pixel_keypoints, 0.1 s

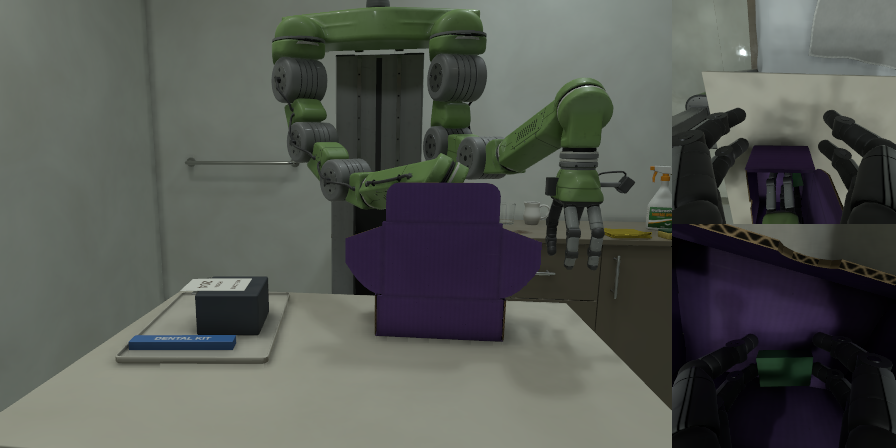R 195 172 895, 2 100 9, 99 -3 13, 56, tips 18 -34 147, 18 38 147, -18 37 147, -18 -36 147. L 411 53 858, 0 99 17, -14 17 -98, 80, tips 18 48 147, 18 -48 147, -18 -48 147, -18 48 147. Base. Camera 341, 0 -99 -17

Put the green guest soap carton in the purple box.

R605543500587641501623638500t500499500i500497500m500497500r500501500 L738442500743555497723534503t500501500i500500500m500500500r500500500 B500500500
